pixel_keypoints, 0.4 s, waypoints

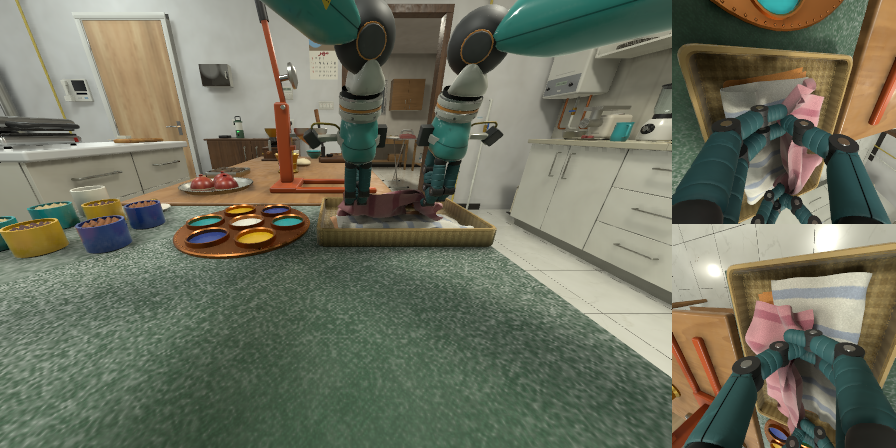R 183 -62 452, 1 71 71, 1 71 -71, 0, tips 0 15 137, 12 8 141, -12 22 145. L 36 -52 430, 1 71 70, 0 -70 71, 0, tips 0 5 141, 12 -5 144, -12 -4 146. Base. Head 0 22. Camera 181, 0 -93 -38

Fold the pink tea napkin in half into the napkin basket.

R613374473591459474593469472t500512489i500493496m500479492 L520379469517468469518479467t500477486i500516491m500526485 B500500500 E501499
